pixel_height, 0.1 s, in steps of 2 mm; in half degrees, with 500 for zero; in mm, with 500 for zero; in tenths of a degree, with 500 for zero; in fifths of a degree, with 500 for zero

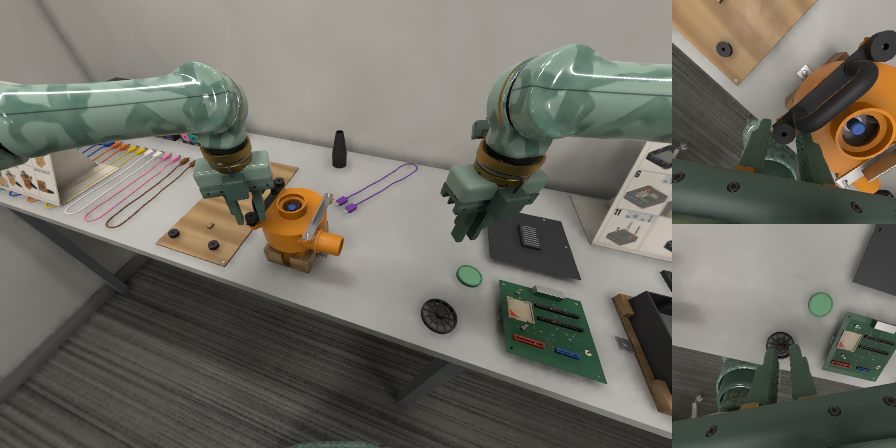R 210 310 262, 2 100 0, 99 -2 17, 14. L -162 343 331, -1 100 0, 97 1 24, 29. Base. Head 0 48. Camera 1291, 0 74 67, 100 0 0

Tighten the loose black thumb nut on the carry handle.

L250214474500480500500
